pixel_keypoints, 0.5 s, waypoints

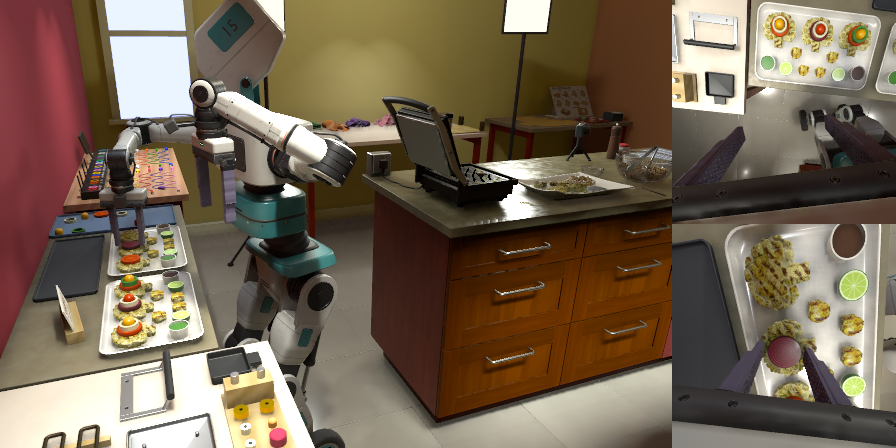R -643 54 1619, 0 94 34, 100 -2 6, 63. L -270 -34 1181, 0 94 34, -57 -28 77, 128. Base. Camera 648, 0 -94 -34

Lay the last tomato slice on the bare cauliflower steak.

R282446533272499532301499532 L377399500 B500500500
